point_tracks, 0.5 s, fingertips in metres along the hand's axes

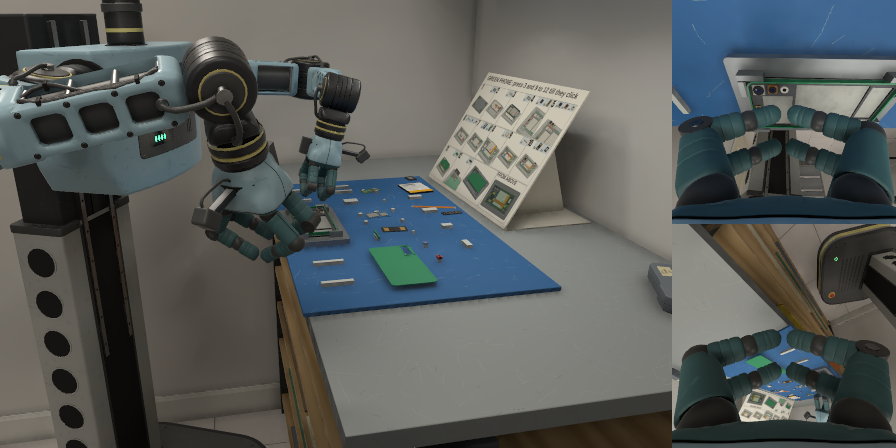R -77 35 688, 16 78 60, -91 -13 40, 4, tips 19 -10 109, 19 10 109, -19 9 109, -19 -10 109. L -50 -46 1174, -26 93 27, 19 32 -93, 4, tips 19 10 110, 19 -10 110, -19 -10 109, -19 9 109. Base. Camera 401, -1 -94 -33
0: (244.3, 167.5, 0.616)
1: (278.6, 254.4, 0.683)
2: (261.3, 251.4, 0.693)
3 thumb: (0.019, -0.010, 0.109)
4 index: (0.019, 0.010, 0.109)
5 middle: (-0.019, 0.009, 0.109)
6 ring: (-0.019, -0.010, 0.109)
10: (325.5, 142.6, 1.141)
11: (311.2, 201.8, 1.162)
12: (309.3, 198.3, 1.185)
13 thumb: (0.019, 0.010, 0.110)
14 index: (0.019, -0.010, 0.110)
15 middle: (-0.019, -0.010, 0.109)
16 ring: (-0.019, 0.009, 0.109)
base: (0.000, 0.000, 0.000)

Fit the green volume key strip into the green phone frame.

0: (244.4, 167.3, 0.616)
1: (278.7, 254.3, 0.684)
2: (261.2, 251.3, 0.693)
4 index: (0.019, 0.011, 0.109)
5 middle: (-0.019, 0.010, 0.109)
10: (336.4, 143.5, 1.123)
11: (322.7, 206.0, 1.129)
12: (317.9, 197.9, 1.181)
13 thumb: (0.019, 0.026, 0.111)
14 index: (0.019, -0.026, 0.111)
15 middle: (-0.019, -0.027, 0.111)
16 ring: (-0.019, 0.027, 0.111)
